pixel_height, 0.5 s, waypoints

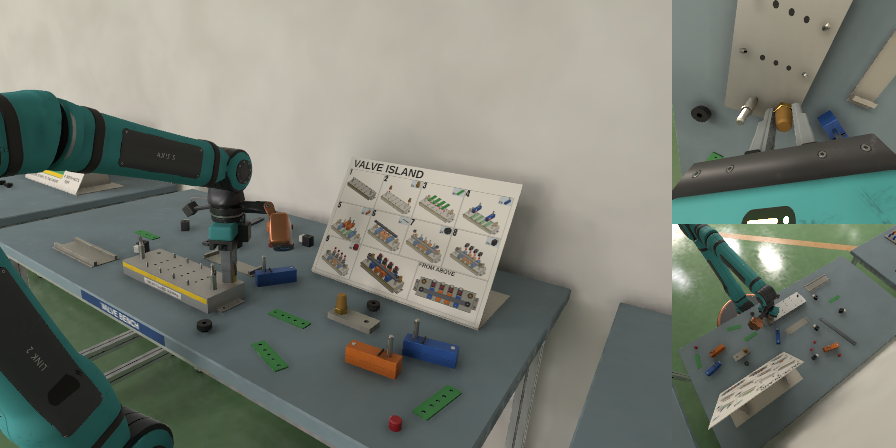R -209 415 915, 0 100 0, 5 0 100, 23. Camera 469, 1 31 95, 100 -4 0

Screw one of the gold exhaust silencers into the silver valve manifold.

R228273052500647500488
